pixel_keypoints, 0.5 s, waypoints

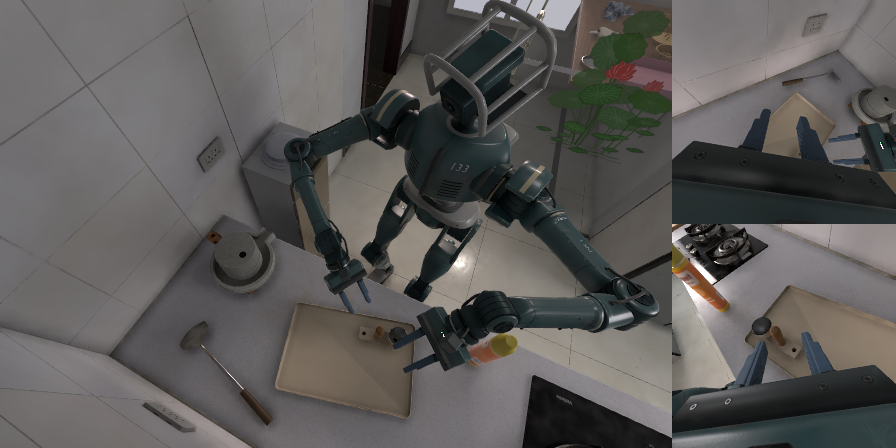R 67 232 909, 43 88 21, -84 47 -27, 48. L 146 281 663, -71 57 41, -36 -80 49, 38. Base. Camera 1101, 0 -52 -85

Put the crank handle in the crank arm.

R516611554544637566531663559 L615659501 B500500500
